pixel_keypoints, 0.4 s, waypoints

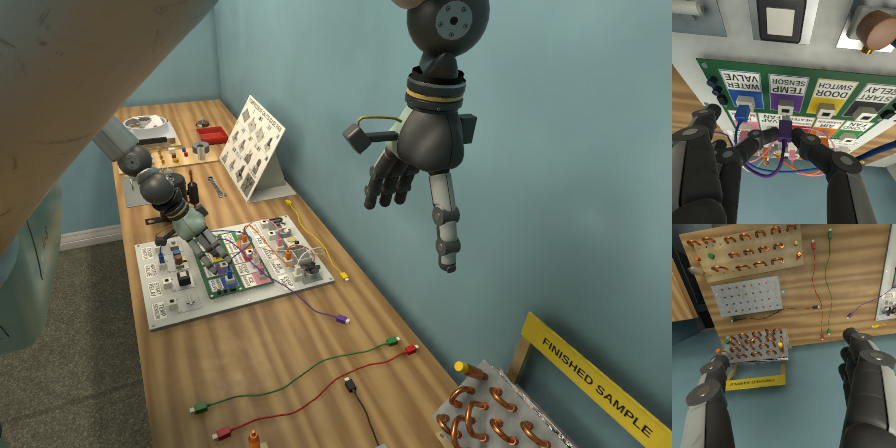R 95 -1 550, -5 85 53, -38 -50 78, 126, tips 0 -75 145, 23 74 147, 0 74 147, -23 74 147. L -331 68 1217, 41 66 63, -43 -47 77, 9, tips 0 16 144, 23 -77 146, 0 -12 145, -23 -77 146. Base. Camera 807, 5 -85 -53

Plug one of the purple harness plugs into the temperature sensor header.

R591358500609547500548457500 L352494503378536499379541505t500482492i500500500m500529484r500500500 B500500500
